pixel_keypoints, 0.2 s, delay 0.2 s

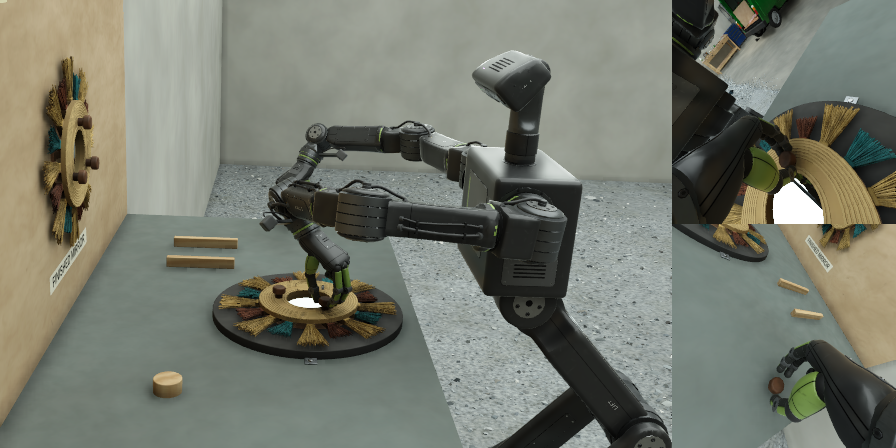R -115 -31 2320, -6 95 31, -66 20 -72, 34, tips 14 22 124, 24 71 125, 7 71 125, -10 41 66, -21 39 59. L -22 153 1713, -5 95 32, -87 -19 45, 20, tips 16 -30 124, 24 -64 125, 7 -65 125, -10 -42 56, -22 -42 51. Base. Camera 1580, 6 -95 -31

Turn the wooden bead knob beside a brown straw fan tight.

R460419500463479499452485501t500499500m500500500l499500500 L492529501477609498500614502t500505500i500495500m499495500r500500500l500500500 B500500500
